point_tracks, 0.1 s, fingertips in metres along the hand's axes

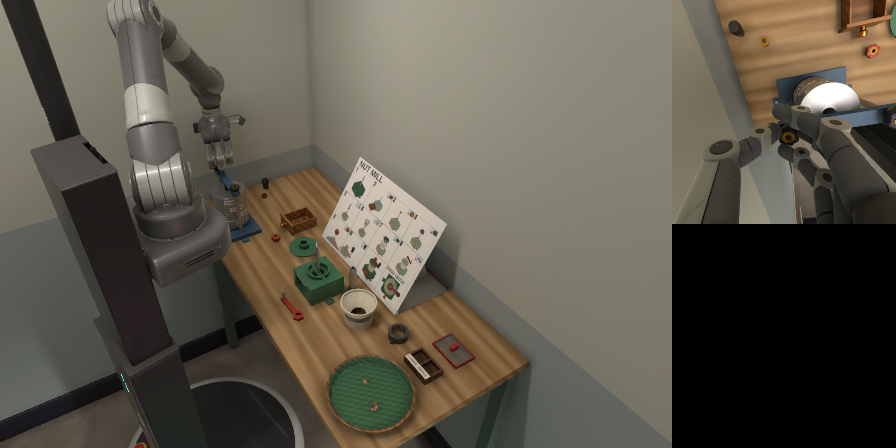R -393 -210 1706, 1 79 61, 29 58 -76, 20, tips 0 -15 174, 30 -6 172, 0 28 179, -30 3 175. Camera 1863, -1 -80 -60
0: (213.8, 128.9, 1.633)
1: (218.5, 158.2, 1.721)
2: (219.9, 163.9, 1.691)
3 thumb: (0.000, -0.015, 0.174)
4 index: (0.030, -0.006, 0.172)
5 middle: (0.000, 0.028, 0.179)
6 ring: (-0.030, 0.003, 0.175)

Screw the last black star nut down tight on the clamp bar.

0: (213.9, 130.5, 1.631)
1: (219.3, 161.0, 1.713)
2: (219.4, 164.5, 1.694)
3 thumb: (0.000, 0.006, 0.163)
5 middle: (0.000, 0.004, 0.170)
